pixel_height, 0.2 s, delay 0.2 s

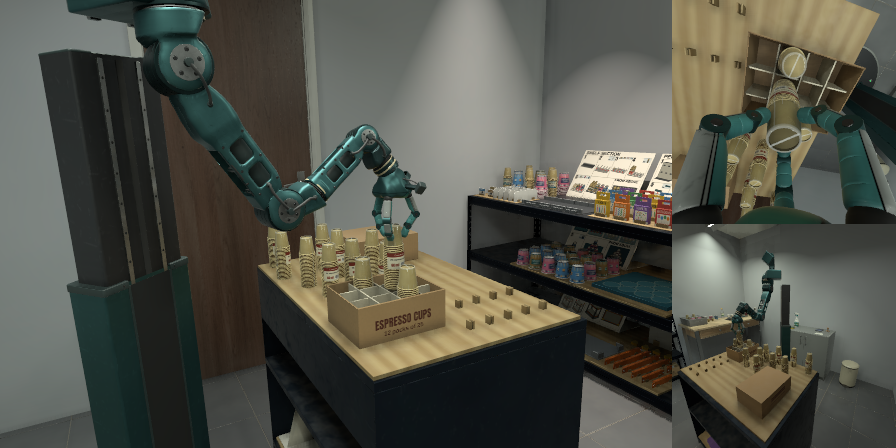R 128 286 1154, 0 100 0, -99 0 -16, 37, tips 0 -27 152, 23 13 152, -24 14 151. Base. Camera 534, -1 22 98, 100 5 0

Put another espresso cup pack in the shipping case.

R392235241500500500486t500511496i485492493m515491493 B500500500
